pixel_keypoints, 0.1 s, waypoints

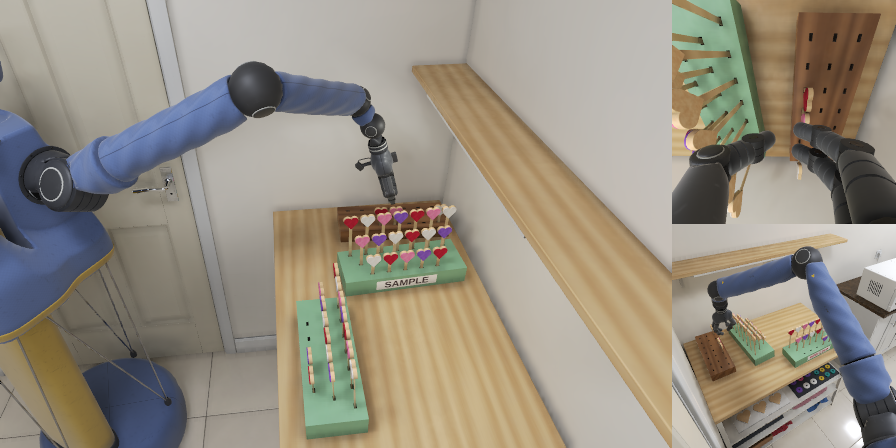R 184 -98 1610, 28 76 59, -4 -60 80, 22, tips 0 -23 177, 15 21 178, -15 22 178. Base. Camera 1119, 0 -79 -61

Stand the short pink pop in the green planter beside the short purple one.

R549412513557459515557451510t500500500i500500500m500501500 B500500500
